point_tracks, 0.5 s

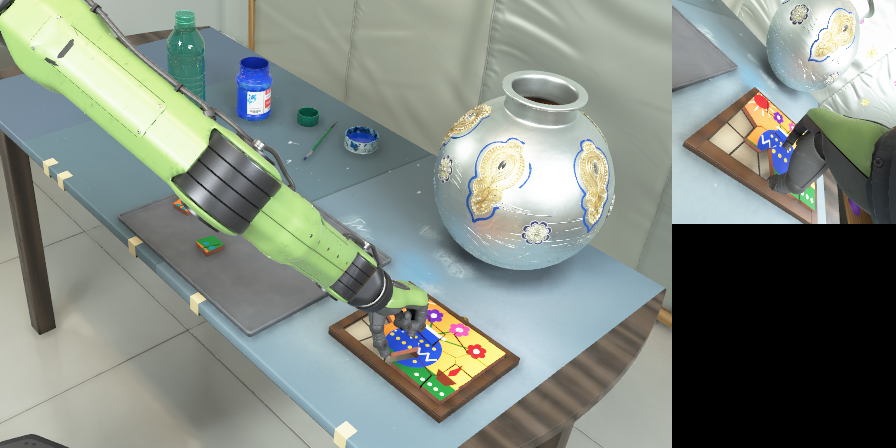R 97 179 1280, 9 85 52, 74 -41 53, 27, tips 15 17 125, 15 74 125, 7 45 63, -10 43 56. Base. Camera 932, 8 -81 -58
0: (393.4, 275.5, 1.217)
1: (386.7, 346.1, 1.267)
2: (408.0, 331.4, 1.292)
3: (0.015, 0.017, 0.125)
4: (0.015, 0.074, 0.125)
5: (0.007, 0.045, 0.063)
6: (-0.010, 0.043, 0.056)
base: (0.000, 0.000, 0.000)

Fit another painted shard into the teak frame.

0: (389.6, 283.2, 1.229)
1: (388.7, 349.9, 1.284)
2: (403.2, 339.4, 1.301)
3: (0.016, 0.031, 0.122)
4: (0.016, 0.061, 0.123)
